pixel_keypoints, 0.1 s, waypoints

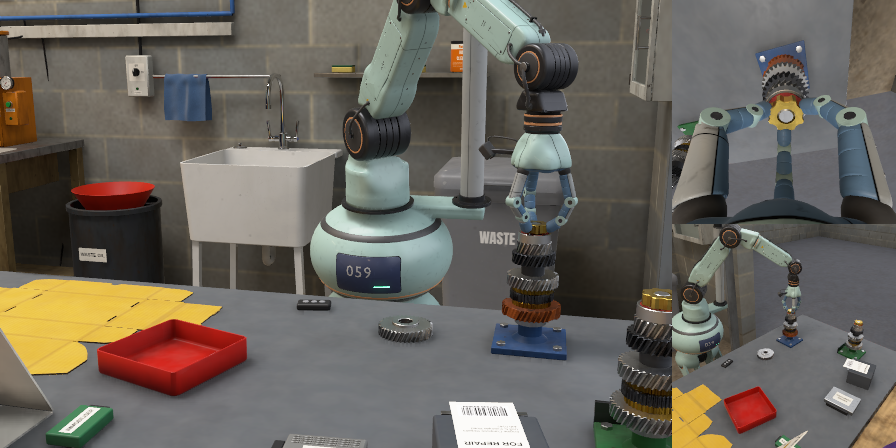R 330 -1 1257, 1 98 22, 86 -12 50, 32, tips 0 -24 144, 25 13 145, -17 10 144. Base. Camera 487, -1 -98 -22

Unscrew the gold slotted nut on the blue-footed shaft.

R701388504697499500696492507t500534479i459469462m541486465 B500500500
